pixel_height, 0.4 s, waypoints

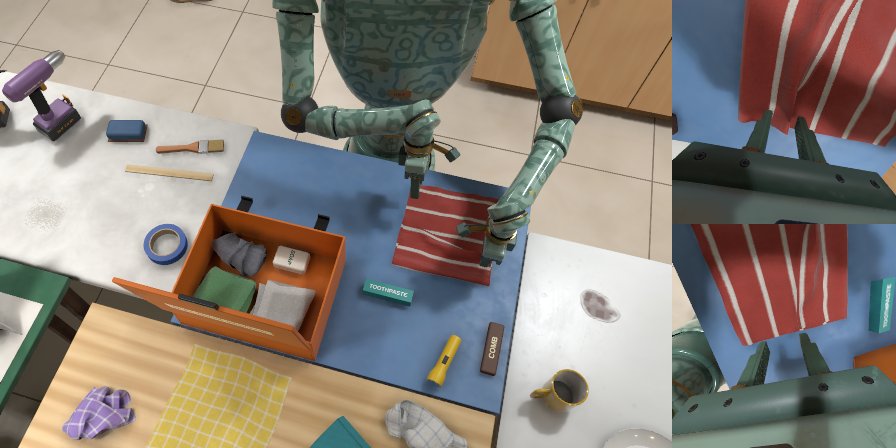R 177 1262 787, 4 97 -25, -24 -24 -94, 43. L 345 1332 629, -3 100 1, 26 0 97, 33. Base. Camera 1368, -2 88 48, 100 2 0

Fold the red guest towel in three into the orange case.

R416186105500500500500 L484257021499500500500 B500500500
